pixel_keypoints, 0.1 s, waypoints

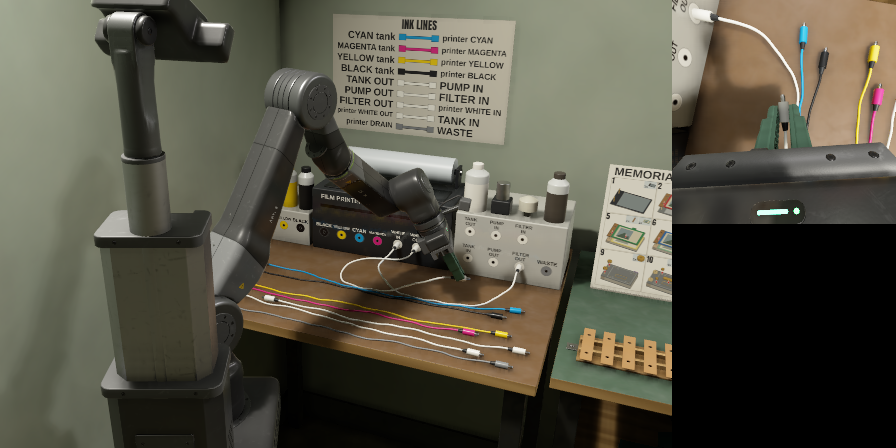R 273 110 1517, 49 83 26, -12 37 -92, 11. Camera 737, 0 -93 -37

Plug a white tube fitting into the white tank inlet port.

R597501497620561500622567507
